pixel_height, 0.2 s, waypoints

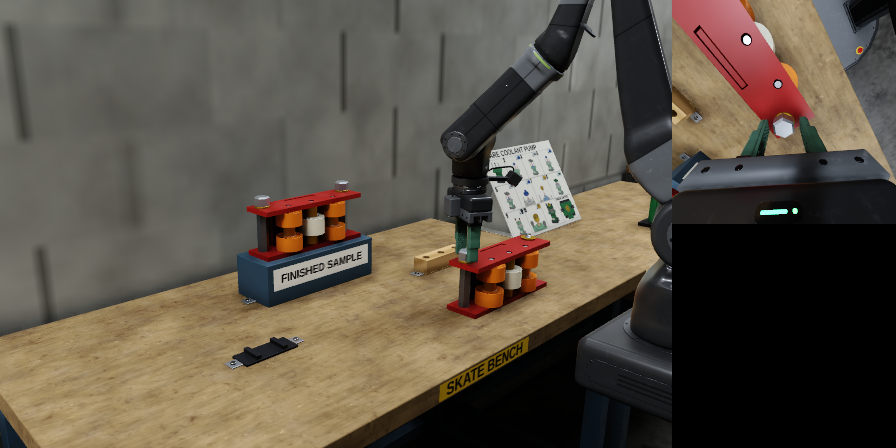R 254 380 1171, 0 100 0, 21 0 -98, 44. Base. Camera 504, 0 26 96, 100 1 0

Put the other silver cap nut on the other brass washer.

R466249127 B500500500
